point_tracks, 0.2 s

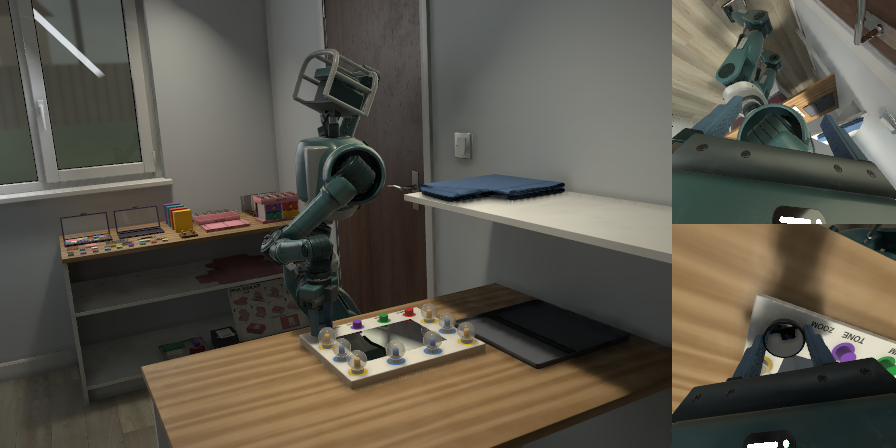R -36 263 1509, 6 98 21, 53 -21 82, 53. L 14 -285 2275, 27 89 -36, 86 -39 -32, 110. Base. Camera 618, -6 -98 -21
0: (318.0, 281.2, 1.484)
1: (312.9, 331.1, 1.480)
2: (328.6, 321.2, 1.539)
10: (330.1, 123.1, 2.318)
11: (353.2, 141.7, 2.254)
12: (324.1, 156.2, 2.296)
base: (0.000, 0.000, 0.000)

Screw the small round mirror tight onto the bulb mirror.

0: (318.1, 281.2, 1.484)
1: (313.0, 331.0, 1.480)
2: (328.5, 321.4, 1.538)
10: (330.2, 123.1, 2.318)
11: (353.3, 141.7, 2.254)
12: (324.1, 156.2, 2.296)
